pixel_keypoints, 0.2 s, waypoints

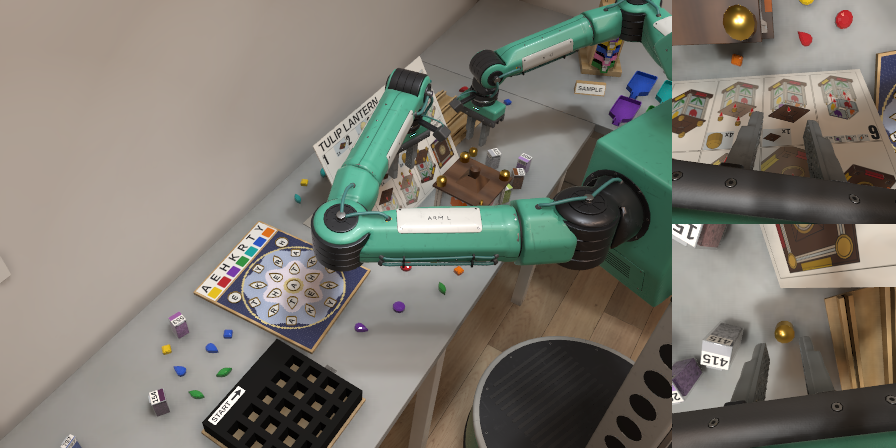R 364 -225 1743, 2 69 73, -71 -50 49, 30. L 145 -125 1480, 1 69 73, -78 46 -43, 40. Base. Camera 1176, -1 -68 -73

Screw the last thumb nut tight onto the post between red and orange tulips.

R643326512 L568350500554423500574406500 B500500500
